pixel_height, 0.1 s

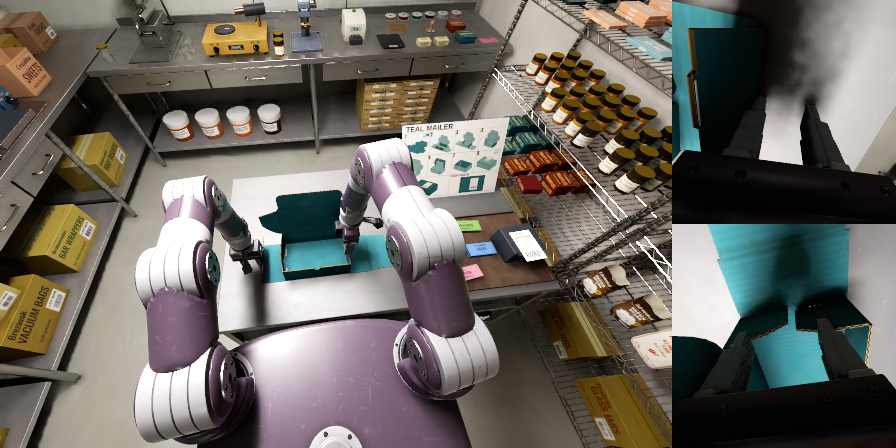R 40 816 475, -5 100 2, 11 3 -99, 67. L -292 882 423, -1 100 0, -99 -1 -13, 38. Base. Head -8 56. Camera 897, 0 83 56, 100 0 0

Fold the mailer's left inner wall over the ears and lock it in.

R346243072498500500501 L254261027501500494502 B500500500
